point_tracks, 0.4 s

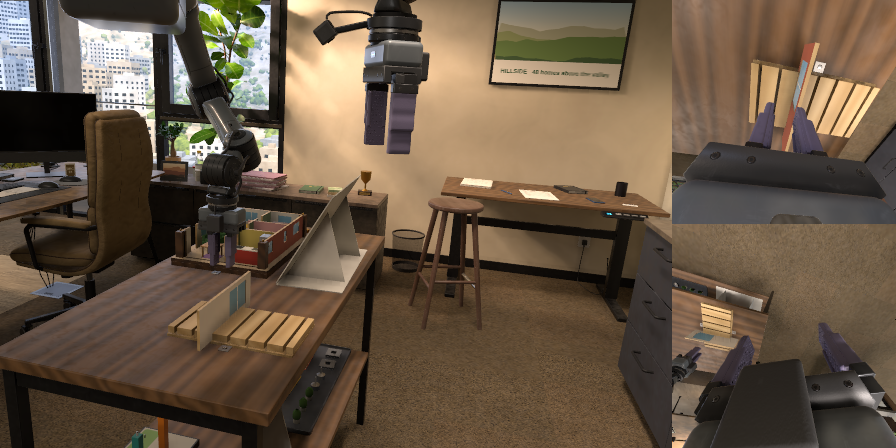R 66 -112 699, -5 97 25, 22 25 -94, 94. L -261 83 1199, -5 97 25, 97 11 -23, 28. Base. Camera 544, 5 -97 -25
0: (391.8, 44.7, 0.669)
1: (372.4, 135.0, 0.753)
2: (399.0, 143.9, 0.645)
10: (221.4, 208.2, 1.169)
11: (231.0, 260.5, 1.194)
12: (211.8, 257.8, 1.205)
base: (0.000, 0.000, 0.000)

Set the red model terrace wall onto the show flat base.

0: (391.7, 44.9, 0.669)
1: (372.4, 135.0, 0.753)
2: (398.9, 144.1, 0.646)
10: (228.6, 221.6, 1.149)
11: (238.2, 274.6, 1.173)
12: (218.6, 271.6, 1.184)
